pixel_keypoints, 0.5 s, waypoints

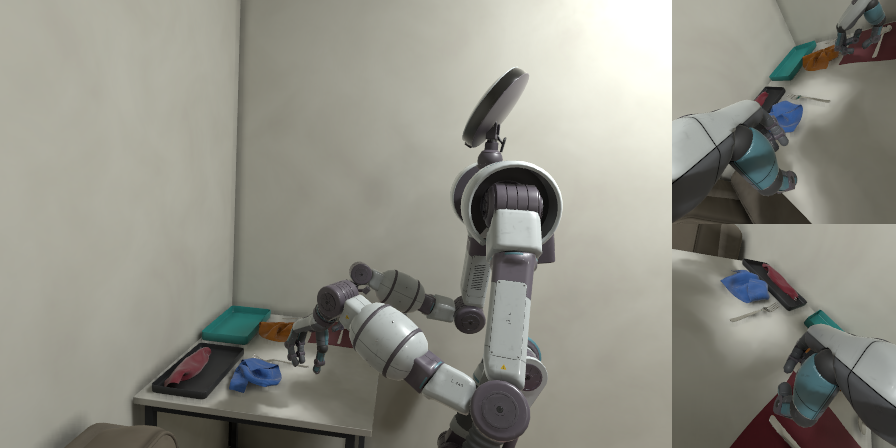R -28 405 1712, -5 99 15, -98 -2 -22, 8, tips 24 38 133, 26 79 136, 9 54 92. L -79 390 1283, -6 99 14, 73 14 -67, 48, tips 21 -24 153, 30 -92 154, 6 -93 154. Base. Camera 704, 6 -99 -14

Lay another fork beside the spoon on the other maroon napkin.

R472625439475672446467676432t500499500m500500500 L474644500481712498462697502t500500500i500500500m500500500 B500500500
